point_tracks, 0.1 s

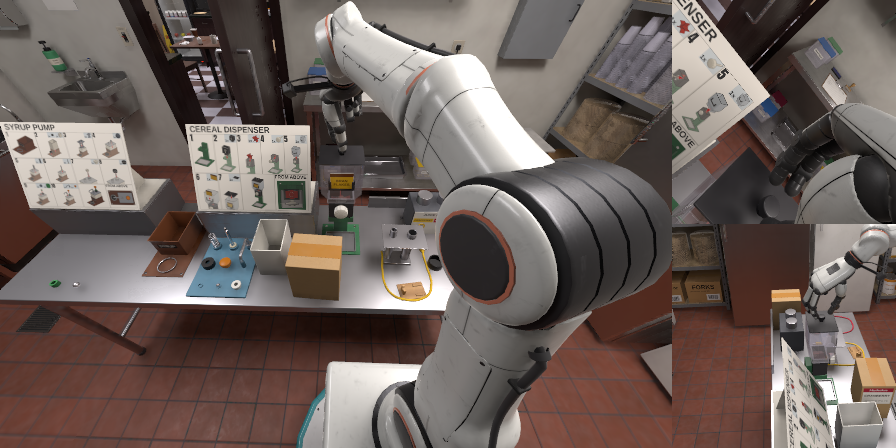R 12 -235 692, 17 63 76, -18 -74 65, 35, tips 22 38 176, 33 95 178, 9 95 177, -14 58 83, -31 57 75. Base. Camera 778, 0 -68 -73
0: (331.7, 96.4, 0.601)
1: (341.3, 144.9, 0.674)
2: (337.5, 134.8, 0.710)
3: (0.022, 0.038, 0.176)
4: (0.033, 0.095, 0.178)
5: (0.009, 0.095, 0.177)
6: (-0.014, 0.058, 0.083)
7: (-0.031, 0.057, 0.075)
base: (0.000, 0.000, 0.000)

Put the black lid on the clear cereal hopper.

0: (329.0, 83.2, 0.578)
1: (339.5, 135.4, 0.649)
2: (335.2, 124.6, 0.688)
3: (0.022, 0.035, 0.177)
4: (0.033, 0.097, 0.178)
5: (0.009, 0.098, 0.178)
6: (-0.014, 0.057, 0.090)
7: (-0.030, 0.056, 0.081)
